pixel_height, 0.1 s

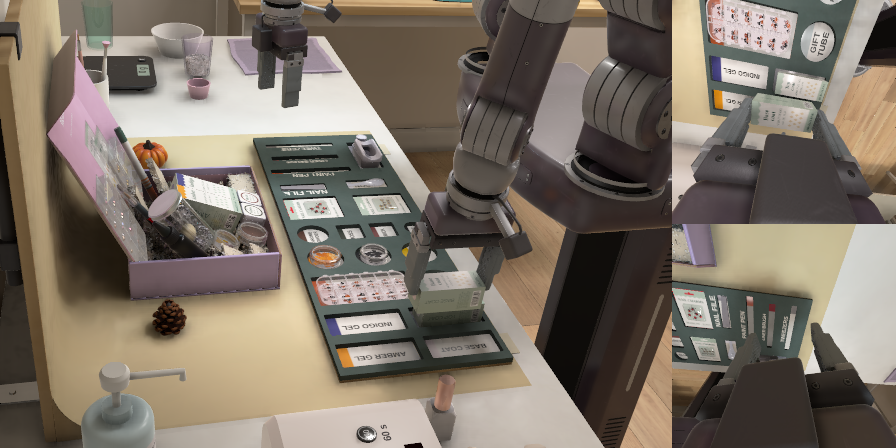R -51 546 1304, 0 100 0, -53 0 85, 73. L 191 579 831, -6 99 14, 97 2 24, 86. Base. Camera 674, 5 52 85, 100 -9 0

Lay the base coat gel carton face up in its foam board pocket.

R277089129 L466303072500500498497 B500500500
